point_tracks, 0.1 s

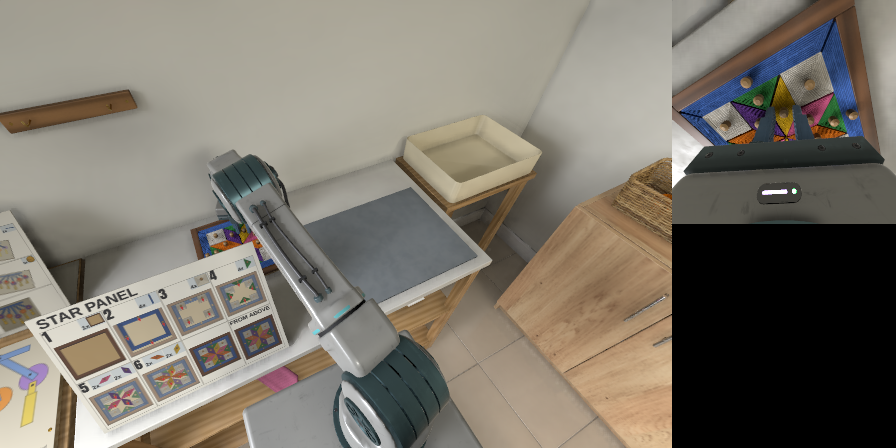R -303 17 1009, 0 66 75, 100 -6 5, 24. Base. Camera 797, 0 -66 -75
0: (233.7, 202.1, 0.919)
1: (235.8, 228.5, 1.008)
2: (249.5, 227.7, 1.010)
base: (0.000, 0.000, 0.000)

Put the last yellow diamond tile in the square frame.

0: (232.0, 197.6, 0.905)
1: (234.4, 224.8, 0.994)
2: (248.3, 224.0, 0.996)
